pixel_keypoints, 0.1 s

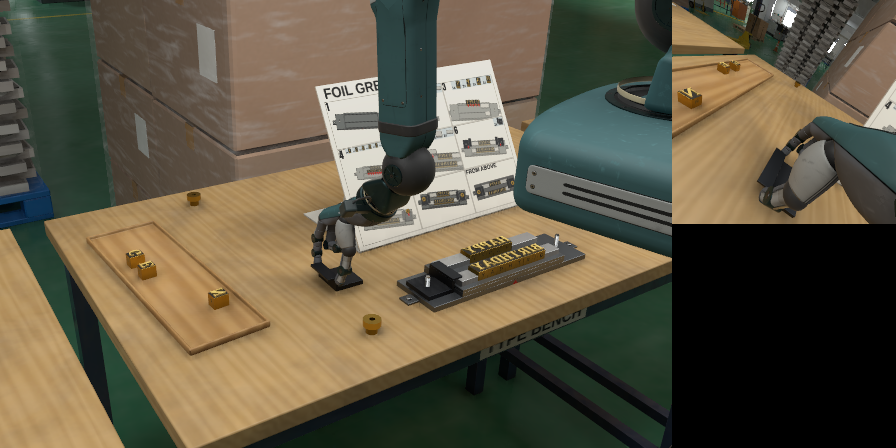R -11 70 1179, -20 92 32, -53 -38 76, 35, tips 16 12 124, 15 81 125, 7 44 68. Base. Camera 1450, 1 -90 -43

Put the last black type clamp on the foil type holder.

R493465482503571504484560488t499508499i501492499m500500497 B500500500
